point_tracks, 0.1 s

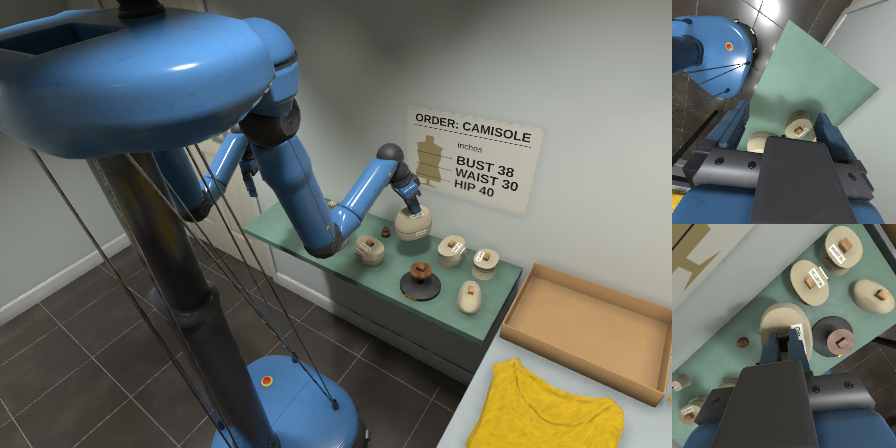R 248 -52 1277, 43 61 66, 39 53 -75, 15. L -282 -142 1485, 14 77 62, 30 -63 71, 94. Base. Camera 1778, -10 -78 -61
0: (400.9, 180.7, 1.198)
1: (410.2, 203.8, 1.290)
2: (416.2, 209.4, 1.263)
10: (249.7, 156.2, 1.410)
11: (265.1, 176.0, 1.526)
12: (251.7, 193.6, 1.445)
base: (0.000, 0.000, 0.000)

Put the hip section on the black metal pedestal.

0: (401.1, 181.1, 1.204)
1: (413.4, 206.4, 1.285)
2: (416.1, 211.0, 1.264)
10: (249.7, 156.2, 1.411)
11: (265.0, 176.0, 1.526)
12: (251.7, 193.6, 1.445)
